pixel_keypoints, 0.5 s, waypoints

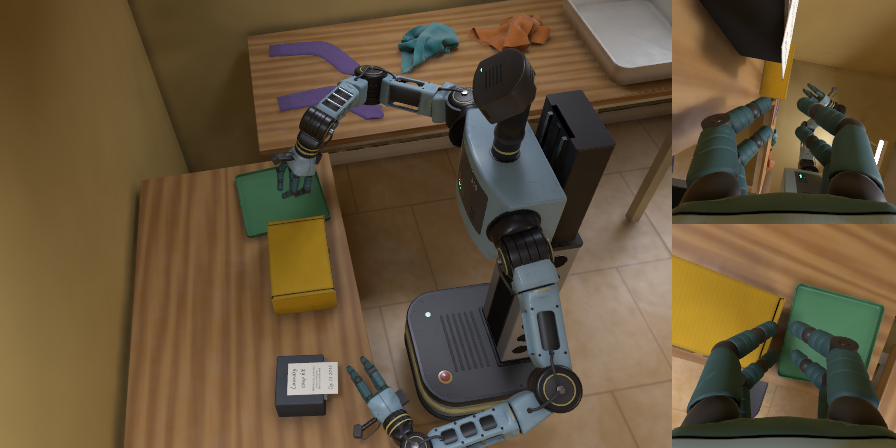R -123 -90 1564, -35 68 64, -46 -72 51, 11, tips 19 -14 131, 19 14 131, -19 14 131, -19 -14 131. L 55 332 1343, -51 -60 62, -23 -60 -77, 25, tips 18 21 131, 19 -20 131, -19 -21 131, -19 21 131. Base. Camera 1346, -5 -62 -78

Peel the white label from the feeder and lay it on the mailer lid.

R467395501456455499449439502t500500500i500501500m500501500r500499500 L551785503519717505523727501t500495500i500505500m500505500r500495500 B500500500
